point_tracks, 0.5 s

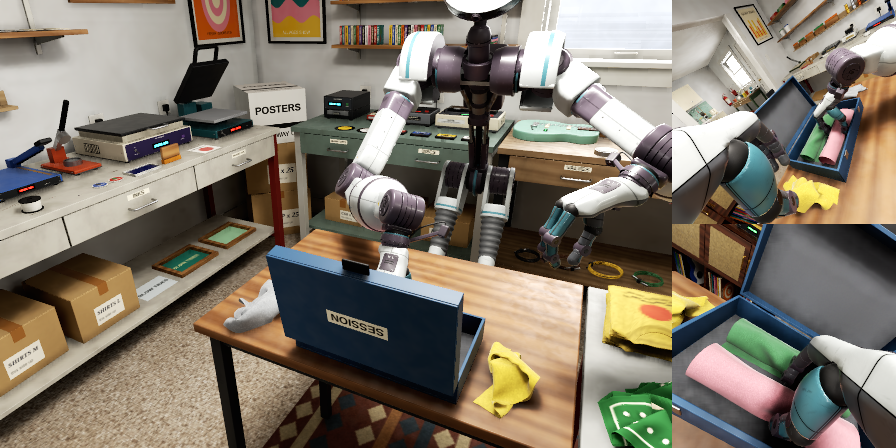R 130 219 1018, 9 90 43, -49 42 -77, 33, tips 22 29 154, 30 82 155, 6 83 155. L 430 60 861, -22 92 34, 93 9 36, 40, tips 22 -28 153, 30 -88 155, 6 -89 155. Base. Camera 1456, -2 -91 -42
0: (391.0, 275.5, 0.965)
1: (397.7, 314.0, 1.038)
2: (388.4, 328.0, 0.997)
3: (0.022, 0.029, 0.154)
4: (0.030, 0.082, 0.155)
5: (0.006, 0.083, 0.155)
10: (587.7, 195.2, 0.820)
11: (573.9, 255.6, 0.871)
12: (550.1, 253.7, 0.850)
13: (0.022, -0.028, 0.153)
14: (0.030, -0.088, 0.155)
15: (0.006, -0.089, 0.155)
base: (0.000, 0.000, 0.000)

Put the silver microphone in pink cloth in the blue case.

0: (390.9, 275.4, 0.965)
1: (399.0, 311.9, 1.044)
2: (386.9, 330.2, 0.991)
3: (0.021, 0.023, 0.154)
4: (0.030, 0.093, 0.155)
5: (0.006, 0.093, 0.155)
10: (587.7, 195.1, 0.820)
11: (573.8, 255.5, 0.871)
12: (550.1, 253.6, 0.850)
13: (0.022, -0.027, 0.153)
